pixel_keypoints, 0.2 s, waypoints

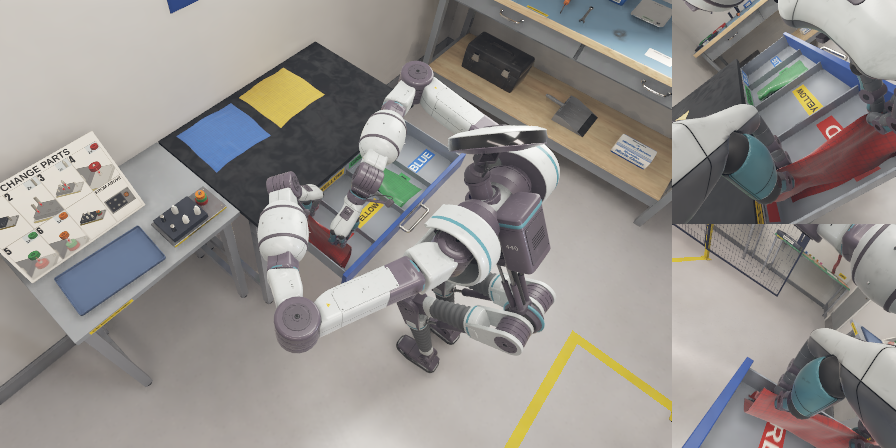R 22 60 1514, -8 55 83, -65 60 -47, 0, tips 21 47 154, 28 62 155, 6 59 154. L -99 -35 1577, -13 59 80, -65 56 -52, 0, tips 21 -41 153, 29 -59 154, 7 -58 154. Base. Camera 2158, 7 -54 -84

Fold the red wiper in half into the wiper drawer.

R513493511510519510506524510t505533486i501480491m501491495 L479449512473484509477480509t504471489i499517492m500507496 B500500500
